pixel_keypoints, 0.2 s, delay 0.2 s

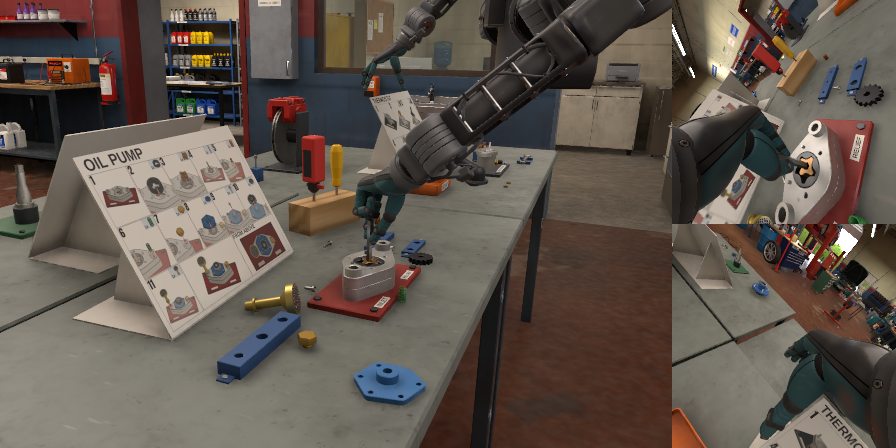R 152 -435 1813, -1 96 29, -100 -3 7, 96, tips 15 -12 123, 21 106 124, 4 106 125, -13 107 122. L 62 18 1020, -28 92 29, 46 39 -80, 0, tips 15 -36 124, 16 -55 126, 7 -45 63, -10 -43 55. Base. Camera 417, 1 -96 -29

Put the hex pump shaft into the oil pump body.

L554419500537518497530509502t499506499i499494500m500500500r500500500 B500500500
